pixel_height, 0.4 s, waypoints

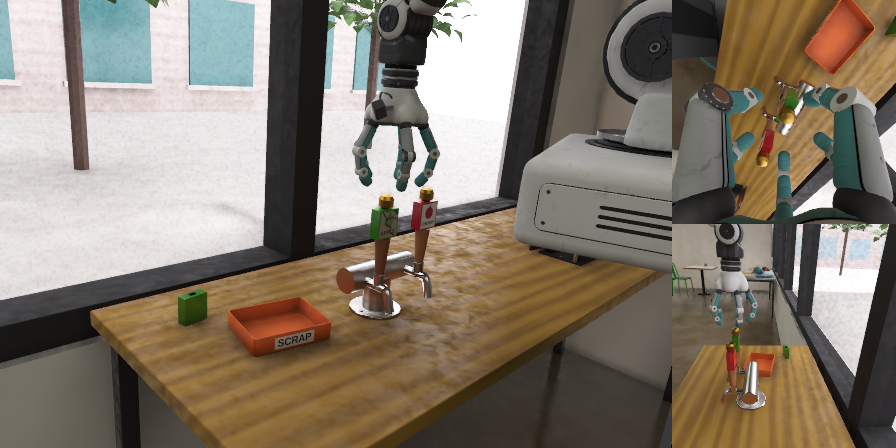R 107 176 910, 1 100 0, -24 0 97, 84, tips 0 -52 147, 46 -15 146, 29 39 146, -29 39 146, -46 -15 146. Base. Camera 464, 2 28 96, 100 -7 0

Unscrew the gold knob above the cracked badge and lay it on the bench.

R387181276500598500467t500517500i483505500m489486500r511486500l517505500 B500500500
